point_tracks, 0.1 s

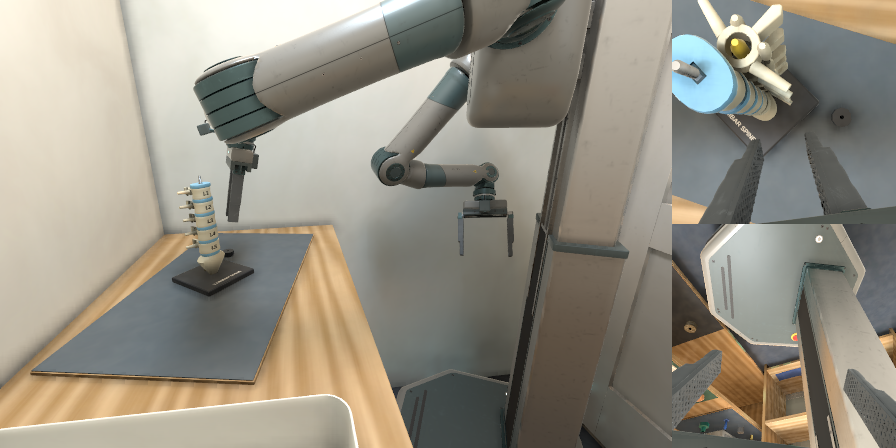R 471 89 1062, -8 97 -23, 92 -1 -39, 128. L -261 -24 846, -18 96 22, -37 -28 89, 45. Base. Camera 1192, -2 -95 -31
0: (483.7, 214.5, 1.089)
1: (459.4, 250.7, 1.091)
2: (510.7, 251.6, 1.033)
10: (236.7, 165.8, 0.819)
11: (230.0, 210.2, 0.875)
12: (232.5, 216.6, 0.817)
base: (0.000, 0.000, 0.000)

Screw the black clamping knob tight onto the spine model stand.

10: (230.9, 176.3, 0.855)
11: (226.4, 219.0, 0.909)
12: (233.5, 225.2, 0.858)
